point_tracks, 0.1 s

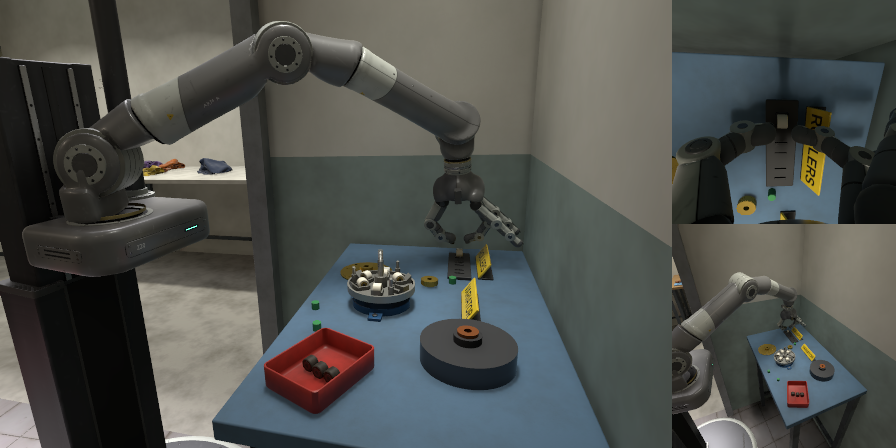R 298 41 1008, 14 91 38, 95 -2 -30, 17, tips 0 -21 158, 30 125 157, 0 19 160, -30 124 157. Base. Camera 361, -4 -96 -26
0: (457.6, 193.2, 0.962)
1: (451.0, 240.3, 1.014)
2: (467.1, 240.1, 1.003)
3: (0.000, -0.021, 0.158)
4: (0.030, 0.125, 0.157)
5: (0.000, 0.019, 0.160)
6: (-0.030, 0.124, 0.157)
base: (0.000, 0.000, 0.000)

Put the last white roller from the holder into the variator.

0: (457.5, 199.3, 0.967)
1: (450.8, 246.1, 1.017)
2: (466.7, 246.1, 1.006)
3: (0.000, -0.022, 0.158)
4: (0.030, 0.124, 0.157)
6: (-0.030, 0.124, 0.158)
